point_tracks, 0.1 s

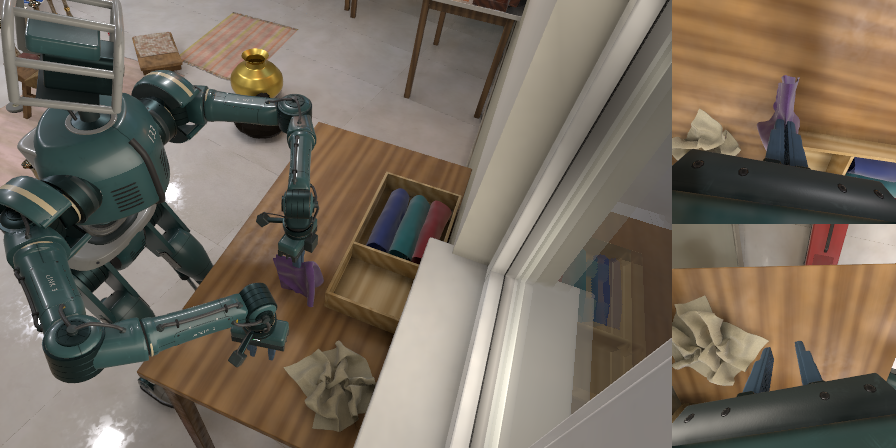R -163 284 1041, -7 65 76, -98 -18 7, 31. L -94 92 1168, -6 65 76, 43 -67 61, 3. Base. Camera 1102, 6 -65 -76
0: (258.7, 324.8, 0.950)
1: (272.8, 353.4, 1.039)
2: (250.4, 348.8, 1.042)
10: (297.1, 229.3, 1.077)
11: (299.3, 256.8, 1.175)
12: (294.9, 263.3, 1.161)
base: (0.000, 0.000, 0.000)

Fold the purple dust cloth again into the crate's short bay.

10: (297.3, 228.8, 1.073)
11: (299.5, 256.3, 1.171)
12: (295.0, 263.1, 1.157)
